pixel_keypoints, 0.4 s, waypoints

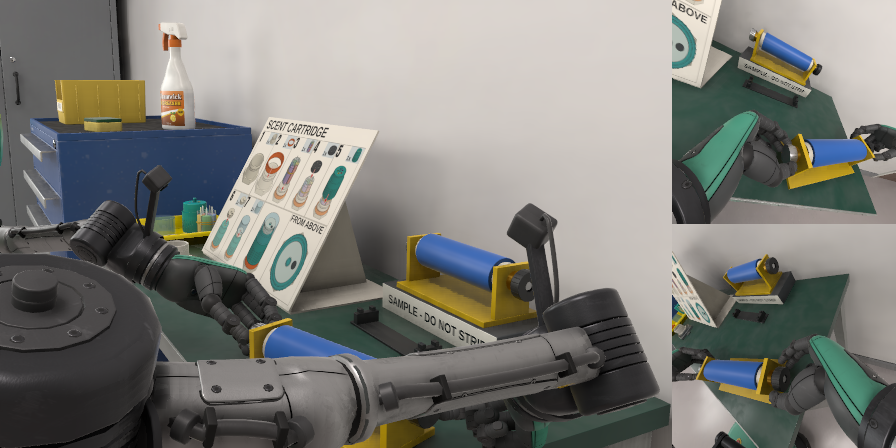R 84 159 627, -75 37 56, 65 20 73, 44, tips 15 17 124, 23 76 125, 6 77 125, -10 42 59, -22 41 54. L -89 123 796, 56 62 -55, -69 -2 -73, 24, tips 15 -25 124, 21 -64 126, 4 -64 125, -12 -58 122, -27 -60 109. Base. Camera 342, 0 -98 -20

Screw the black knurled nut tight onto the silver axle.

R687738437572796503610733485t500501500i500500500m501500500r500499504l501498505 L373557500412661507431658493t502471490i498521492m500507497r500500500l500500500 B500500500
